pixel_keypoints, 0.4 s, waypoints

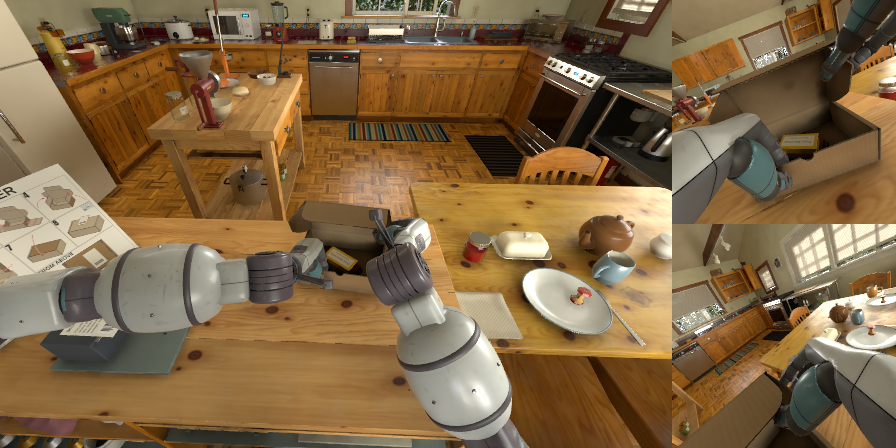R 127 17 698, -34 -5 94, 91 -27 32, 28, tips 21 35 153, 30 84 155, 6 82 155. L -40 132 743, 22 60 77, -8 80 -60, 0, tips 21 -48 153, 29 -65 153, 6 -67 154. Base. Head 9 41. Camera 647, 0 -75 -66

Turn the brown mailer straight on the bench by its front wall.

R563511509532506513546500507t500500500i500494498m500497499 L471538502484578501484568501t504473488i500516492m500510495 B500500500 E501500
